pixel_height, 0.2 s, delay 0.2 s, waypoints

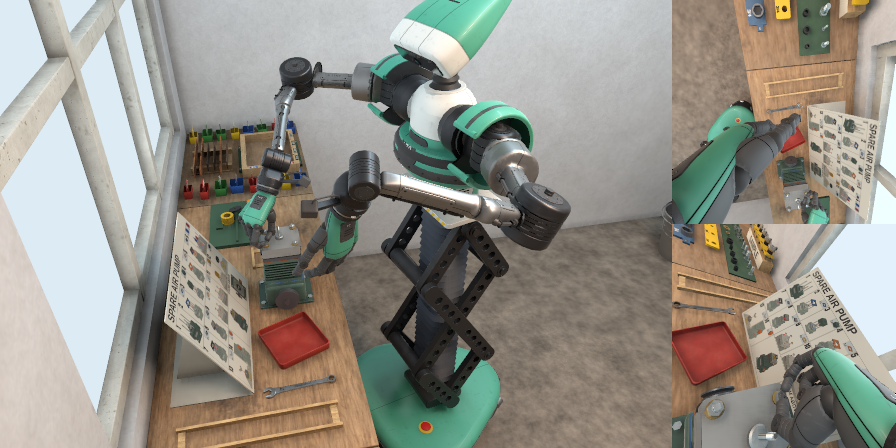R -221 860 1186, 1 100 -1, -53 0 -85, 2, tips 17 34 106, 20 57 108, 7 45 63, -10 43 56, -22 42 50. L -83 606 849, -64 42 65, -24 -91 34, 10, tips 69 -88 87, 29 -109 120, 5 -116 127, -18 -110 121, -41 -93 104. Base. Camera 1057, -2 56 83, 100 4 0

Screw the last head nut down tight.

R264244195501469500504t500497500i500502500m500499500r500500500l500500500 L303239450501499500499t499501500i500500500m500500500r500501500l500500500 B500500500
